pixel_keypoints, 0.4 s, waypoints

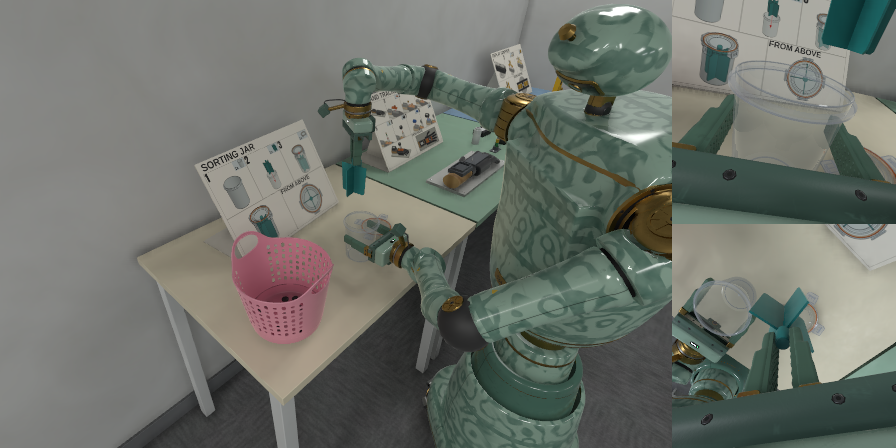R 52 -175 1040, -1 82 57, -25 -55 80, 13. L 66 22 1054, -73 -39 56, 68 -41 60, 86. Base. Camera 1483, 1 -82 -57

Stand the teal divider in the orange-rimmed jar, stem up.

R529362413529435421526428416 L559542505534503502511526507 B500500500
